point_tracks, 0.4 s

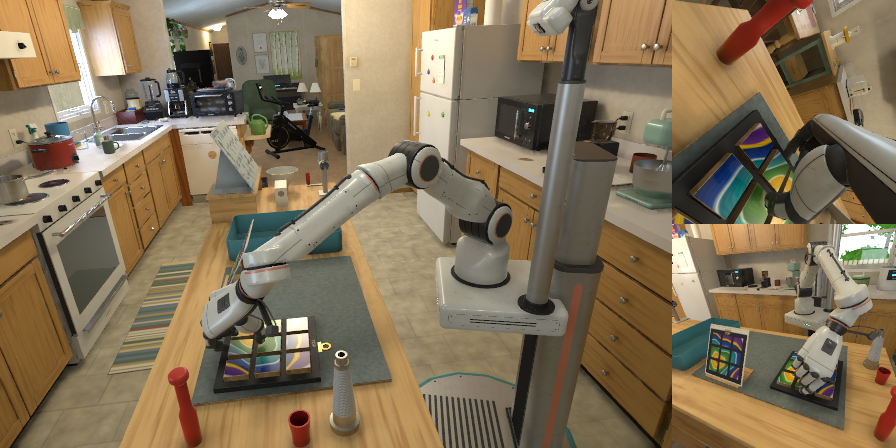R -228 285 1008, 13 60 79, -97 23 -2, 41, tips 22 24 177, 21 110 178, 9 62 105, -14 57 94, -31 56 84. Base. Camera 694, -5 -92 -38
0: (223.7, 320.2, 0.914)
1: (253.0, 338.1, 1.009)
2: (228.4, 344.1, 1.008)
3: (0.022, 0.024, 0.177)
4: (0.021, 0.110, 0.178)
5: (0.009, 0.062, 0.105)
6: (-0.014, 0.057, 0.094)
7: (-0.031, 0.056, 0.084)
base: (0.000, 0.000, 0.000)

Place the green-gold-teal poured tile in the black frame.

0: (223.1, 315.6, 0.910)
1: (250.0, 334.5, 1.005)
2: (230.3, 339.3, 1.004)
3: (0.022, 0.034, 0.176)
4: (0.022, 0.101, 0.177)
5: (0.009, 0.061, 0.101)
6: (-0.014, 0.057, 0.091)
7: (-0.030, 0.056, 0.081)
